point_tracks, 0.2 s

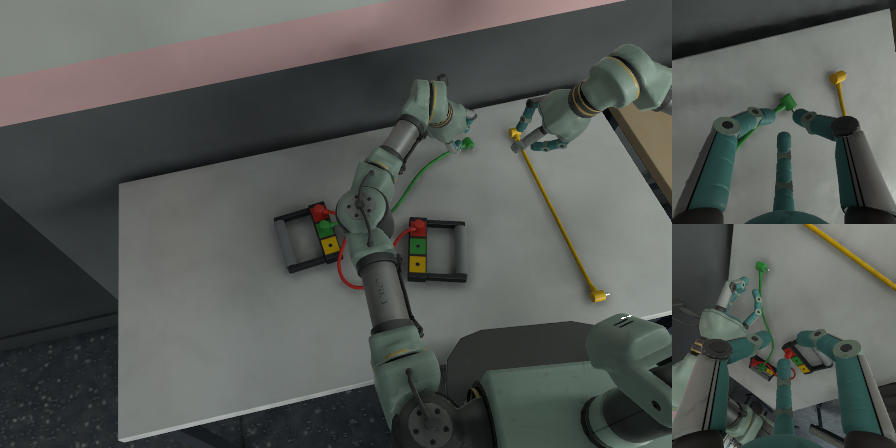R 373 -167 1017, -30 26 92, 16 96 -22, 35, tips 0 -25 147, 22 13 147, -22 13 146. L 286 -212 1222, 46 11 88, 77 -55 -33, 25, tips 0 20 146, 17 -10 147, -18 -10 146. Base. Camera 1044, -7 -50 -86
0: (568.2, 110.1, 0.907)
1: (521.5, 125.3, 1.023)
2: (528.3, 151.1, 1.011)
3: (0.000, -0.025, 0.147)
4: (0.022, 0.013, 0.147)
5: (-0.022, 0.013, 0.146)
10: (442.3, 118.0, 1.116)
11: (464.4, 127.1, 1.214)
12: (448.4, 138.6, 1.229)
13: (0.000, 0.020, 0.146)
14: (0.017, -0.010, 0.147)
15: (-0.018, -0.010, 0.146)
base: (0.000, 0.000, 0.000)

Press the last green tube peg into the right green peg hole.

0: (568.6, 110.0, 0.907)
1: (521.8, 125.2, 1.024)
2: (528.6, 151.1, 1.012)
3: (0.000, -0.026, 0.147)
5: (-0.022, 0.012, 0.146)
10: (448.1, 129.9, 1.156)
11: (469.3, 137.7, 1.254)
12: (453.7, 148.8, 1.268)
14: (0.018, -0.010, 0.146)
base: (0.000, -0.001, 0.000)
